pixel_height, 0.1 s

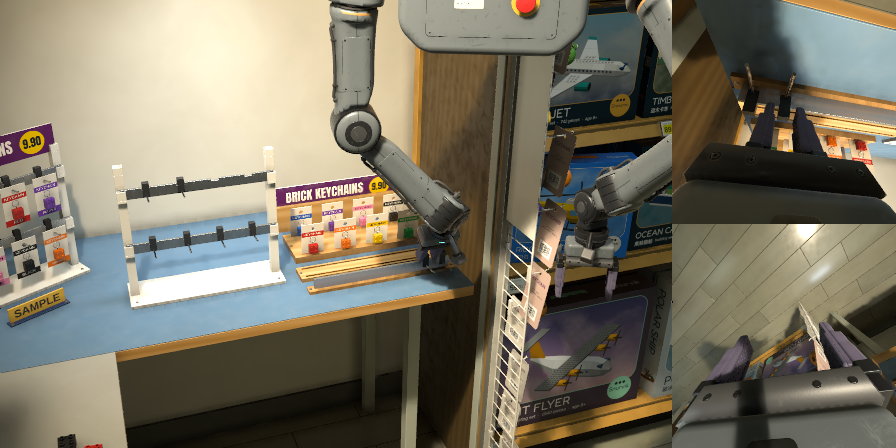R 524 892 1490, 0 100 0, -99 0 17, 94. L 215 947 1772, -18 82 54, -95 -1 -31, 28. Base. Camera 992, -1 44 90, 100 1 0

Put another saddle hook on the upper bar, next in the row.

R582290100 L425254043500500500500 B500500500
